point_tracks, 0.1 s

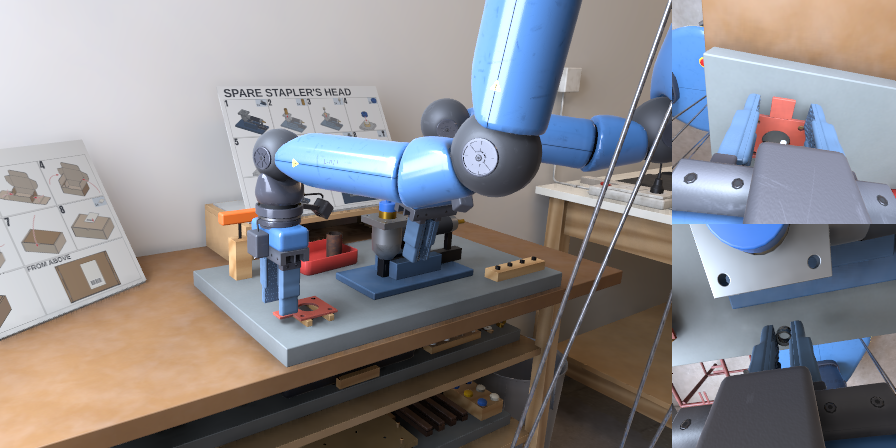R 136 47 987, -14 90 42, 83 -12 54, 15. L -86 116 897, -2 96 27, -55 -24 80, 46. Base. Camera 419, 2 -96 -27
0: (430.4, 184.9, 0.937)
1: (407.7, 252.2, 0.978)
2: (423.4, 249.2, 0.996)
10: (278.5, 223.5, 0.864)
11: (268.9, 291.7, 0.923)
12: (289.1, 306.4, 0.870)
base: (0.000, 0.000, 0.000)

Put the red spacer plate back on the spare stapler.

0: (425.4, 153.5, 0.936)
1: (406.6, 221.6, 0.981)
2: (415.7, 220.2, 0.992)
10: (278.4, 223.4, 0.864)
11: (268.8, 291.7, 0.923)
12: (289.0, 306.3, 0.870)
